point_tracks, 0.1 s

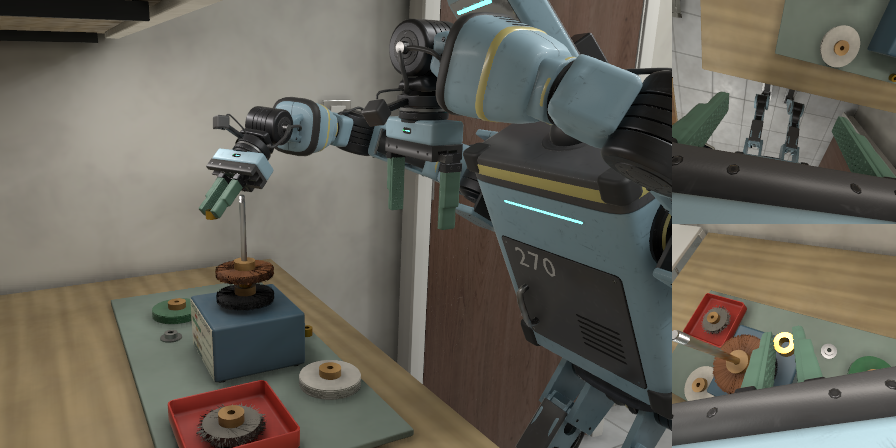R -219 -27 1055, -44 78 -45, -83 -15 54, 19. L 112 -19 801, 0 97 25, -44 -23 87, 110. Base. Camera 507, 1 -97 -25
0: (245.4, 158.0, 1.108)
1: (219.3, 209.2, 1.044)
2: (203.4, 206.1, 1.065)
10: (422.3, 118.4, 0.771)
11: (393.3, 199.4, 0.857)
12: (447.8, 219.5, 0.744)
base: (0.000, 0.000, 0.000)

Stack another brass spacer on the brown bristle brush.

0: (257.0, 133.9, 1.074)
1: (226.0, 184.4, 1.015)
2: (214.4, 182.3, 1.032)
10: (422.4, 117.8, 0.771)
11: (393.3, 198.9, 0.857)
12: (447.7, 218.9, 0.744)
